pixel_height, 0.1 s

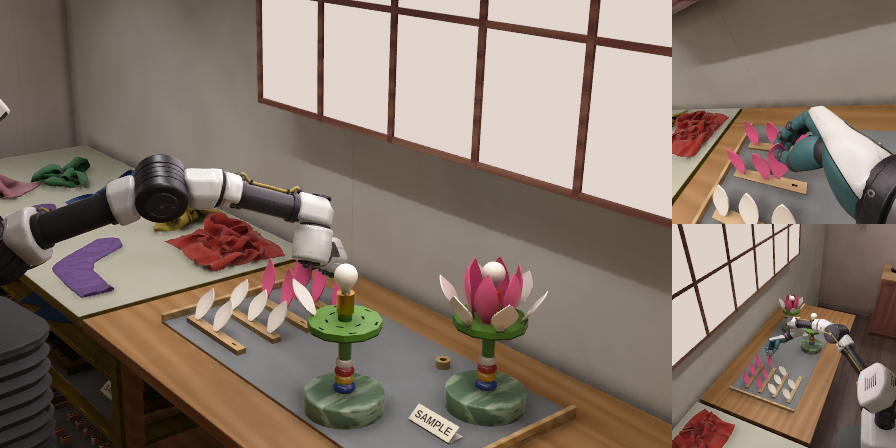R -47 759 1917, -45 63 63, 81 -1 58, 0, tips 15 39 124, 24 53 125, 6 53 126, -10 41 61, -22 40 55. Base. Camera 915, 0 33 94, 100 -1 0

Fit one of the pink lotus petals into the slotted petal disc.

R307248188528504524500t500505498i499499499m501498499r500500500l500500500 B500500500
